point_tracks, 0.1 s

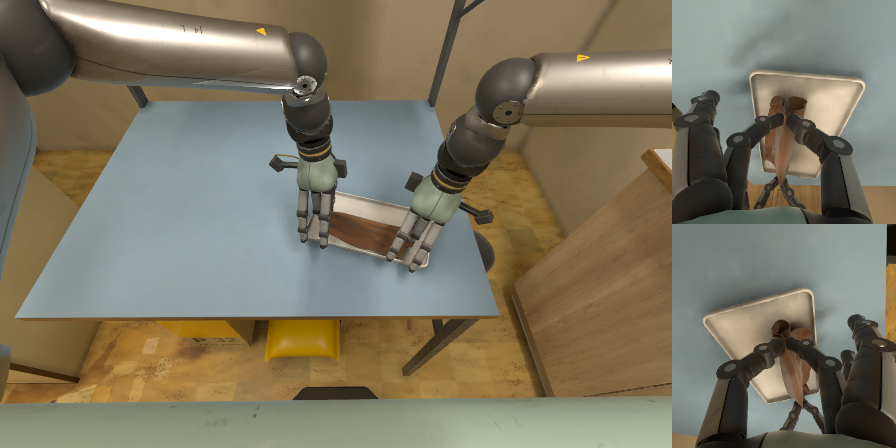R 158 15 616, -17 58 80, -42 69 -59, 0, tips 0 -9 144, 23 77 145, 0 7 147, -23 78 145. L -19 -29 647, 12 67 73, 31 -73 61, 0, tips 0 11 144, 23 -78 145, 0 -6 147, -23 -86 142. Base. Camera 573, 0 -57 -82
0: (439.0, 191.1, 0.521)
1: (414.3, 227.1, 0.622)
2: (411.6, 234.0, 0.610)
3: (0.000, -0.009, 0.144)
4: (0.023, 0.077, 0.145)
5: (0.000, 0.007, 0.147)
6: (-0.023, 0.078, 0.145)
10: (316.9, 163.6, 0.559)
11: (327.6, 206.1, 0.653)
12: (324.5, 212.7, 0.641)
13: (0.000, 0.011, 0.144)
14: (0.023, -0.078, 0.145)
15: (0.000, -0.006, 0.147)
16: (-0.023, -0.086, 0.142)
base: (0.000, 0.000, 0.000)

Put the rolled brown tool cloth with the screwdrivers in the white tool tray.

0: (439.4, 189.4, 0.532)
1: (414.7, 225.9, 0.632)
2: (412.1, 232.5, 0.620)
3: (0.000, 0.016, 0.129)
4: (0.023, 0.078, 0.145)
5: (0.000, -0.031, 0.119)
10: (318.8, 161.7, 0.570)
11: (328.5, 204.5, 0.663)
12: (325.4, 210.9, 0.650)
13: (0.000, -0.015, 0.130)
15: (0.000, 0.032, 0.118)
